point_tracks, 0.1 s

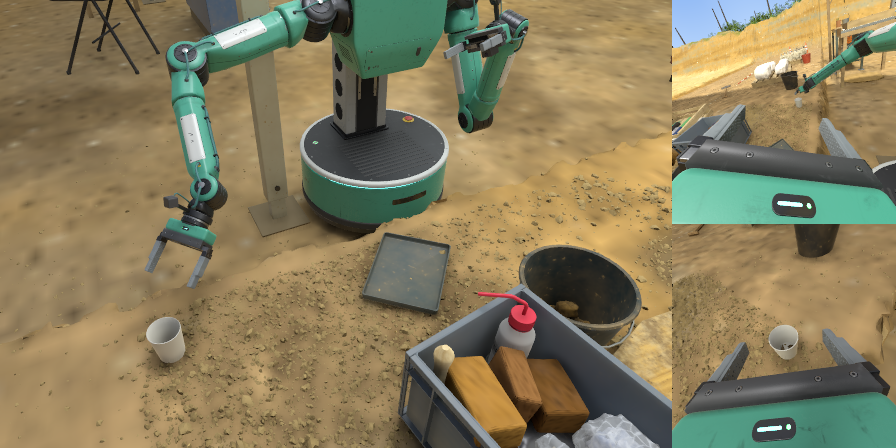R -372 115 1061, -35 91 -24, -91 -26 34, 110. L 340 -457 1235, -74 49 -45, -57 -13 81, 110. Camera 1205, -2 -76 -65
0: (192.5, 225.6, 1.090)
1: (193.3, 282.5, 1.039)
2: (147.9, 265.5, 1.083)
10: (491.7, 35.0, 1.289)
11: (445.7, 53.4, 1.288)
12: (485.1, 44.8, 1.183)

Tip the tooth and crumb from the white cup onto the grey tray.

0: (194.4, 233.2, 1.104)
1: (195.3, 289.6, 1.053)
2: (150.5, 272.7, 1.097)
10: (490.4, 43.5, 1.304)
11: (444.8, 61.6, 1.302)
12: (483.8, 53.9, 1.197)
